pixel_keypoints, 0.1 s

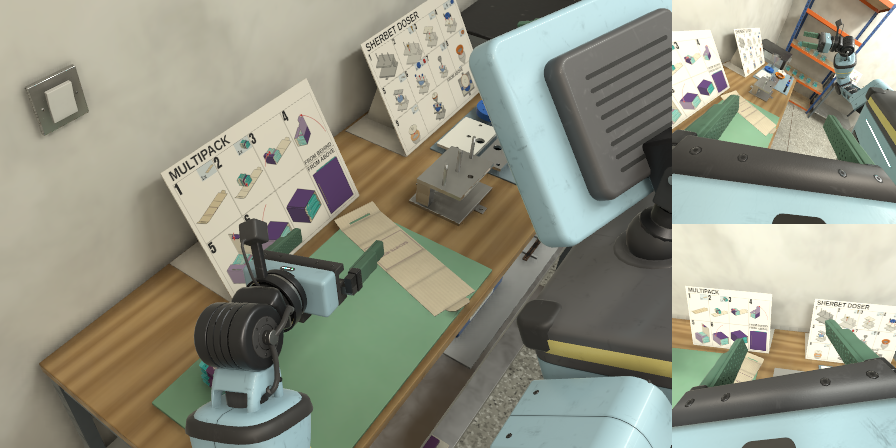R 327 -322 1208, -81 -11 58, 43 -77 46, 102. L -3 27 854, 47 -43 77, 87 12 -47, 110. Base. Camera 1017, 0 -73 -68

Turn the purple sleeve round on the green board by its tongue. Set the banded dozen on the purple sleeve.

R737267515663312523685251525 L445615525528553542441553528
